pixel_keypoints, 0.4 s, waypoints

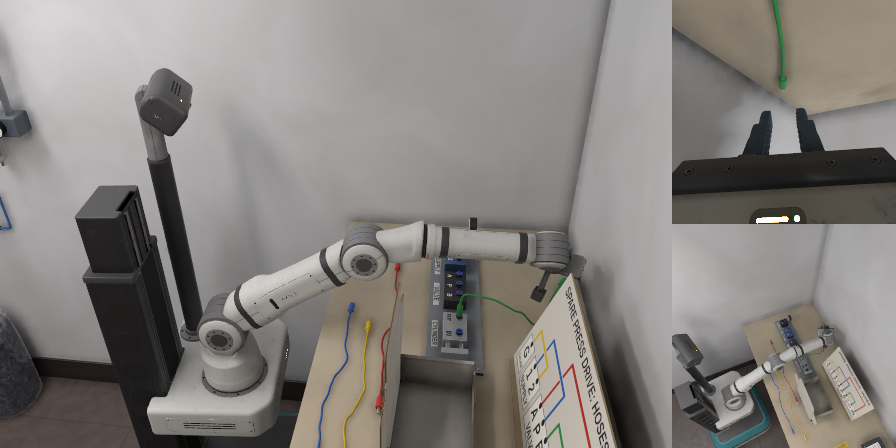R 526 104 1445, 43 23 88, -84 -26 48, 27. Base. Camera 965, -5 -84 -54

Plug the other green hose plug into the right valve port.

R715571548733589542714579543 B500500500
